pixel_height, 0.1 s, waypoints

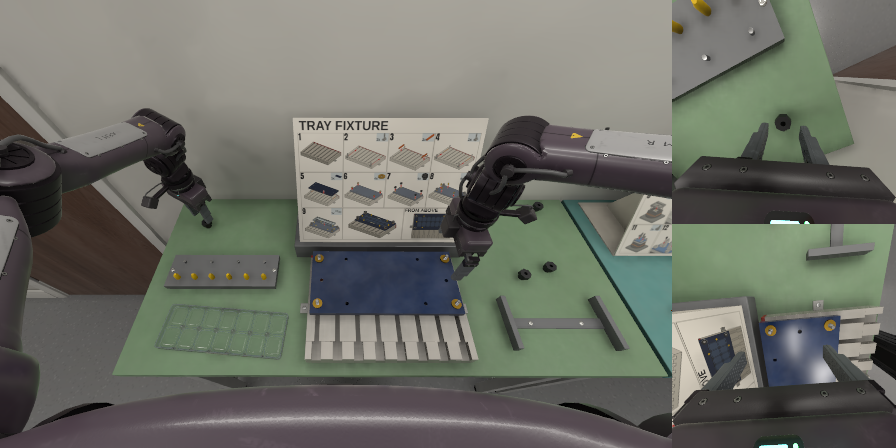R 256 535 310, 0 100 0, 0 0 -100, 110. L -380 618 477, 0 100 0, -86 0 51, 44. Base. Head 0 54. Camera 672, 0 81 58, 100 0 0

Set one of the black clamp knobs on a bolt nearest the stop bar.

R450250137500499500500 L203218037500500500500 B500500500 E499500
